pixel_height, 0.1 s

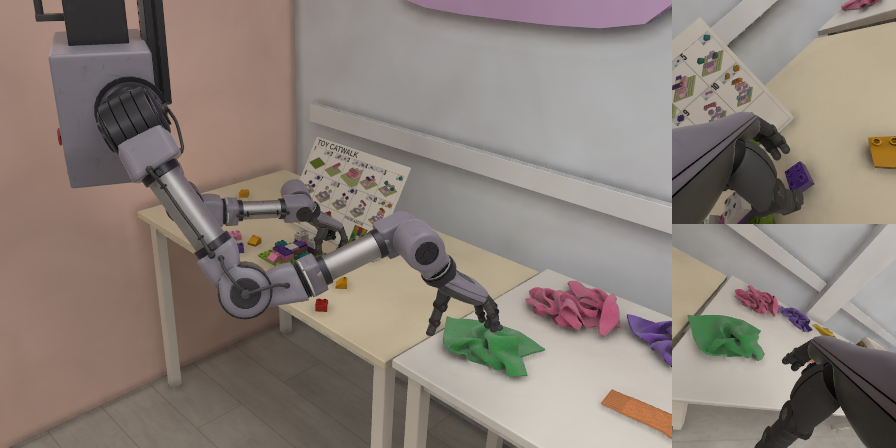R 245 714 1116, 0 100 0, 95 0 33, 96, tips 15 -12 123, 26 105 124, 5 106 125, -16 106 122, -40 102 103. L -8 882 1762, 0 100 0, -85 0 -53, 49, tips 15 -15 124, 23 -79 125, 5 -79 125, -11 -40 66, -27 -37 59. Base. Camera 910, 0 41 91, 100 -1 0

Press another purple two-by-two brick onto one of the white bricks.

R458324195t500500500 L329253023500500500498t500498500i500501500m500501500r500500500l500500500 B500500500
